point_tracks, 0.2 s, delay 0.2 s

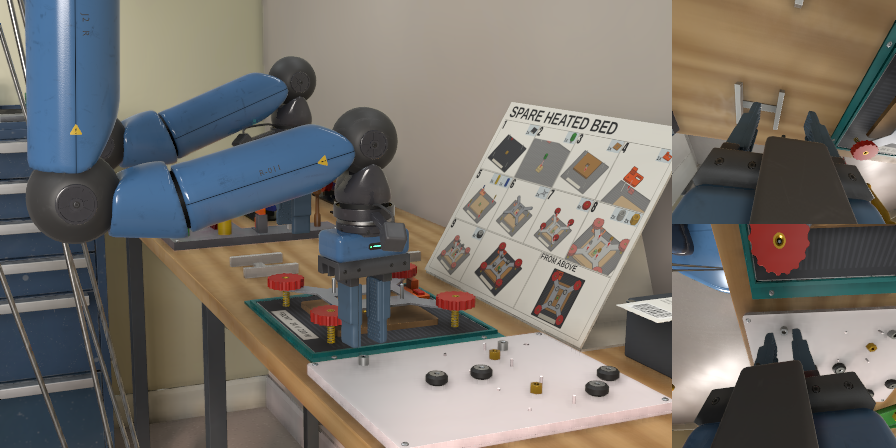R 33 126 1191, 1 98 20, 87 -11 49, 24. L -69 -4 1642, 0 98 21, 37 20 -91, 64. Base. Camera 405, 0 -98 -20
0: (363.1, 230.2, 1.167)
1: (346.8, 334.5, 1.180)
2: (379.5, 328.5, 1.202)
10: (291.5, 145.6, 1.616)
11: (300.9, 225.4, 1.604)
12: (283.5, 215.3, 1.680)
base: (0.000, 0.000, 0.000)

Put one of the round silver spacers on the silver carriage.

0: (363.1, 250.5, 1.172)
1: (346.6, 354.0, 1.185)
2: (379.2, 347.7, 1.207)
10: (291.5, 145.6, 1.617)
11: (300.9, 225.3, 1.604)
12: (283.5, 215.2, 1.680)
